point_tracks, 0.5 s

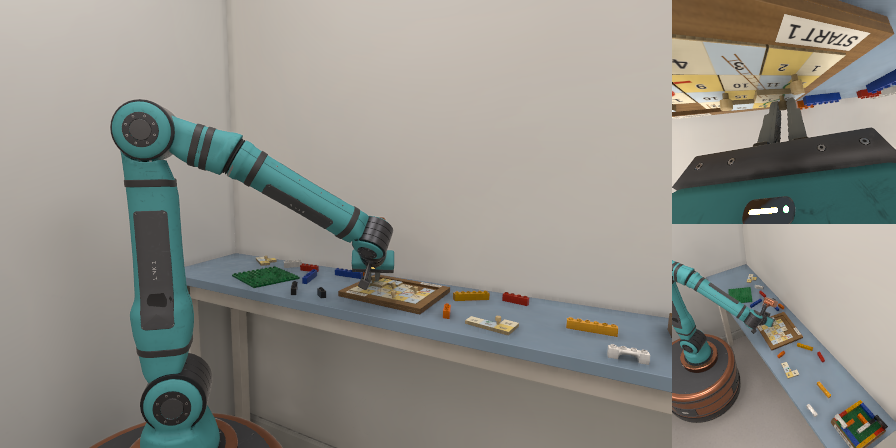R 107 150 1178, 8 52 85, -99 -2 11, 11. Camera 373, 0 -99 -15
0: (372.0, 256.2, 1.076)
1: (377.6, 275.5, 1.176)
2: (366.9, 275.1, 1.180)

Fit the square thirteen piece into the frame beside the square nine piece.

0: (371.6, 258.9, 1.076)
1: (375.5, 277.9, 1.176)
2: (368.4, 277.6, 1.179)
